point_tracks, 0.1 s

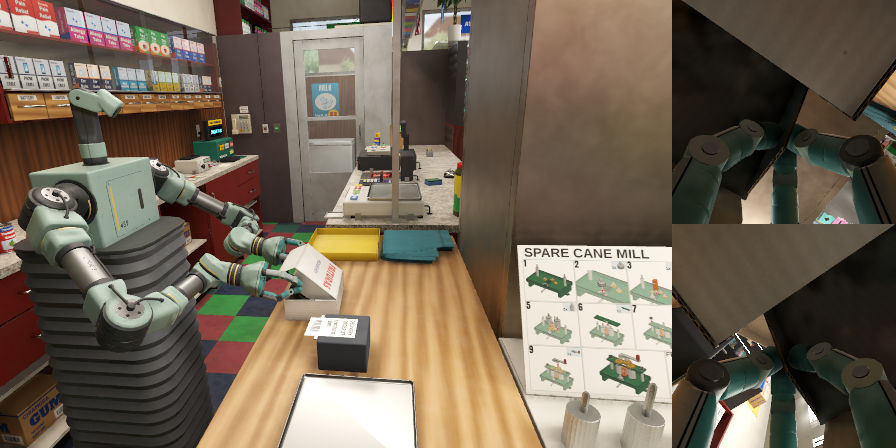R -105 166 1073, 98 17 2, 17 -98 13, 4, tips 0 -8 147, 10 7 147, -8 4 146. L -84 107 1248, 97 21 -12, -7 71 70, 0, tips 0 7 145, 8 -5 146, -6 -2 146. Base. Camera 582, -4 -95 -30
0: (252.2, 276.7, 1.072)
1: (295.3, 288.6, 1.072)
2: (296.9, 280.0, 1.075)
3: (0.000, -0.008, 0.147)
4: (0.010, 0.007, 0.147)
5: (-0.008, 0.004, 0.146)
10: (272.1, 248.8, 1.262)
11: (308.3, 259.3, 1.255)
12: (308.5, 255.1, 1.241)
13: (0.000, 0.007, 0.145)
14: (0.008, -0.005, 0.146)
15: (-0.006, -0.002, 0.146)
base: (0.000, 0.000, 0.000)

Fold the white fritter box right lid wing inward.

0: (252.3, 276.8, 1.071)
1: (295.1, 290.5, 1.071)
2: (297.3, 278.4, 1.076)
3: (0.000, -0.016, 0.146)
4: (0.016, 0.010, 0.146)
5: (-0.014, 0.008, 0.146)
10: (272.2, 249.0, 1.263)
11: (308.4, 259.7, 1.255)
12: (308.6, 255.4, 1.241)
13: (0.000, -0.004, 0.139)
14: (-0.008, 0.004, 0.136)
15: (0.010, 0.006, 0.136)
base: (0.000, 0.000, -0.001)
